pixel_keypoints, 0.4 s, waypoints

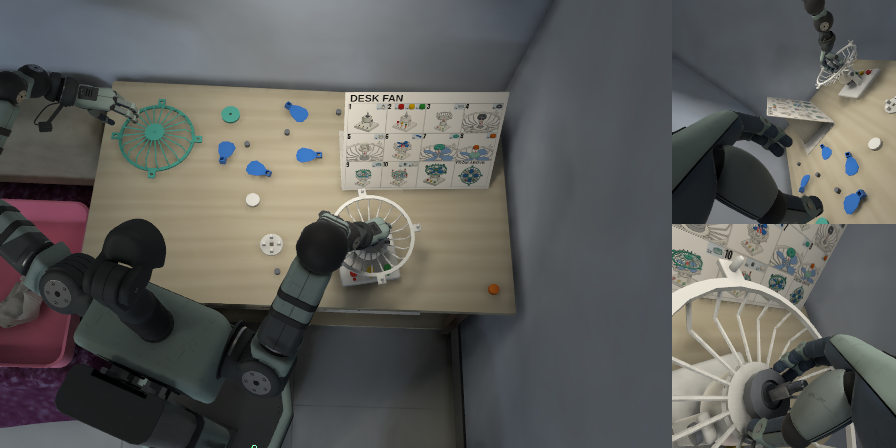R 87 33 1539, -3 36 93, 84 -50 22, 48, tips 12 8 104, 20 68 106, 5 68 106, -9 35 48. L -496 -243 1430, 35 35 87, -94 11 33, 52, tips 12 -7 104, 20 -72 105, 5 -72 105, -8 -34 55. Base. Camera 1580, 5 -36 -93

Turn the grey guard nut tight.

R539492500531538497537497504t501497500i500505500m500505500r500499506 L251302500273347501301339499t500500500i500501500m500500500r500500500 B500500500
